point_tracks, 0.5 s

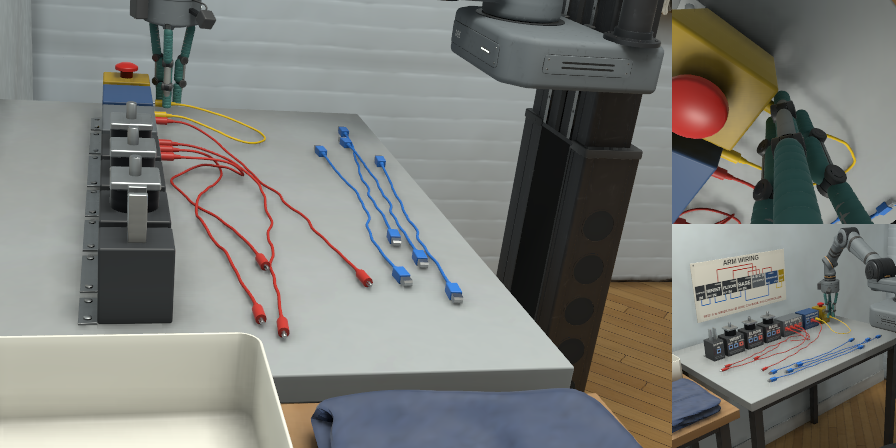R -302 -226 1667, -11 92 38, -4 -38 92, 18. Base. Camera 495, 10 -92 -37
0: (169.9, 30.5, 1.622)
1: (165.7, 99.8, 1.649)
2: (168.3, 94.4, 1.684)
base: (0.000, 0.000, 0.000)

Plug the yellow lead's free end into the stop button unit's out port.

0: (164.8, 30.0, 1.619)
1: (158.2, 98.9, 1.648)
2: (160.7, 94.1, 1.679)
